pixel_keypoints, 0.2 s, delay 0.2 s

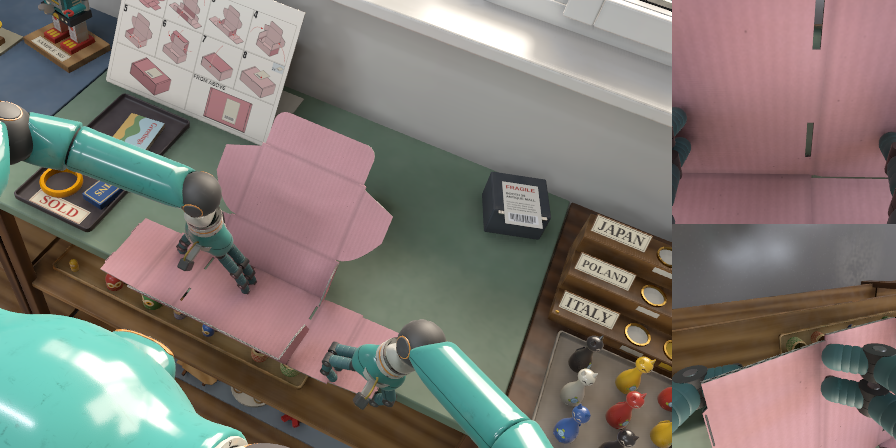R 20 276 1200, -45 43 79, -78 -62 -11, 46, tips 0 -32 130, 12 31 130, -12 31 131. L -227 79 1312, -4 54 84, -87 -43 24, 126, tips 0 76 145, 12 -74 146, -12 -74 146. Base. Camera 1861, 11 -63 -77

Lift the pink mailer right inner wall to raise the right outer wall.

R530641462512695465480657465t500500500i500500500m500500500 L370516509348543508408591509t500496502i500500500m500500500 B500500500
